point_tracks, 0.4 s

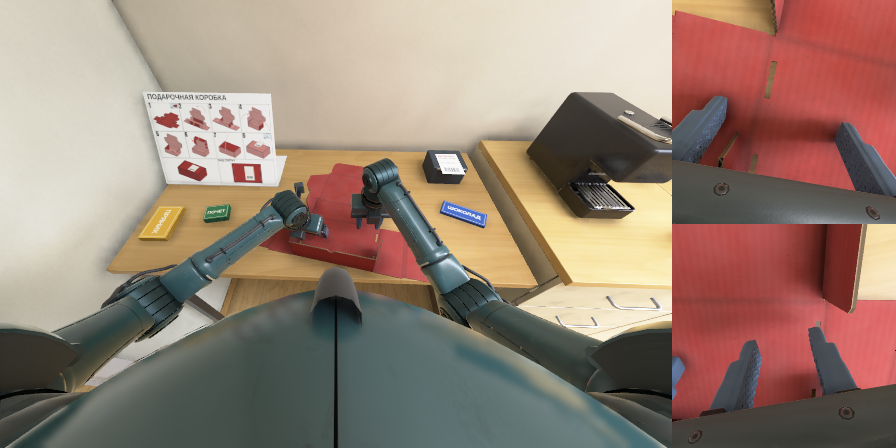R 94 2 659, 0 50 86, 100 1 0, 43. L -83 21 688, 10 27 96, 97 19 -15, 96. Base. Head 0 52. Camera 1372, 0 -62 -79
0: (373.0, 199.5, 0.556)
1: (356.3, 223.6, 0.660)
2: (377.6, 223.8, 0.659)
10: (298.2, 218.6, 0.573)
11: (326.2, 233.7, 0.679)
12: (290.4, 226.3, 0.697)
base: (0.000, 0.000, 0.000)
head: (0.000, 0.907)

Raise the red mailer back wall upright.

0: (382.7, 177.1, 0.529)
1: (370.4, 199.0, 0.642)
2: (377.4, 199.5, 0.642)
10: (298.5, 222.6, 0.585)
11: (326.4, 236.8, 0.691)
12: (291.1, 229.6, 0.709)
head: (0.001, 0.907)
